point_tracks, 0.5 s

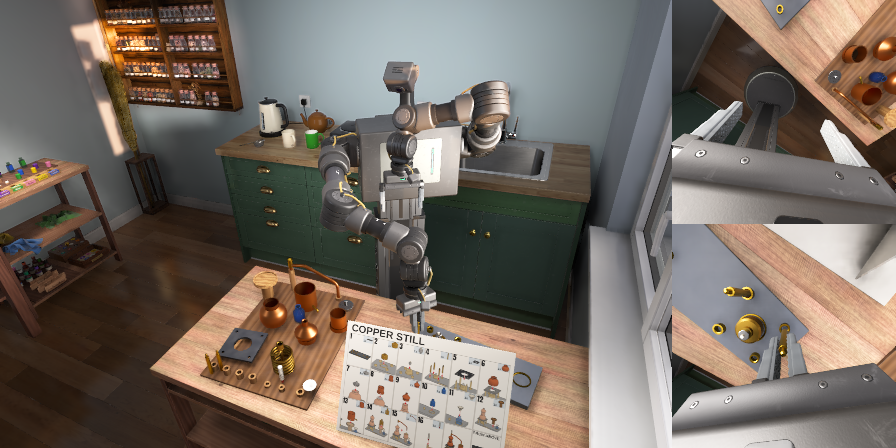R 248 315 1336, 12 91 39, -92 25 -30, 11. L 214 -60 1439, 7 86 51, -100 8 0, 110. Base. Camera 1079, -7 -86 -51
0: (414.8, 293.1, 1.289)
1: (421.0, 325.1, 1.340)
2: (412.3, 328.3, 1.331)
10: (400.7, 171.0, 1.378)
11: (380.7, 206.3, 1.439)
12: (420.3, 203.0, 1.439)
base: (0.000, 0.000, 0.000)

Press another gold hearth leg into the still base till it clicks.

0: (415.0, 295.6, 1.294)
1: (419.9, 328.0, 1.344)
2: (414.1, 330.1, 1.338)
10: (400.5, 171.0, 1.378)
11: (380.5, 206.3, 1.439)
12: (420.1, 203.0, 1.439)
